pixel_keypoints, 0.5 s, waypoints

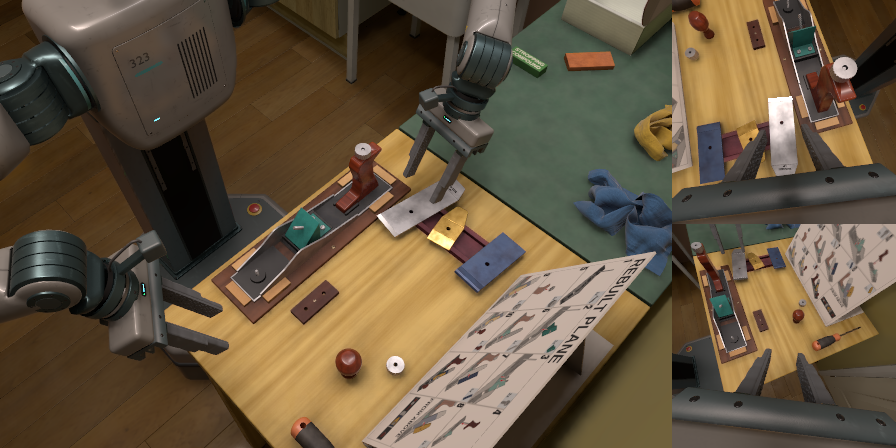R -170 144 828, 51 37 78, 25 80 -54, 46. L 163 -76 1103, -27 69 67, -60 -67 45, 64. Base. Camera 959, -3 -55 -83

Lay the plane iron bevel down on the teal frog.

R313618499 L616376519576429517603473516 B500500500
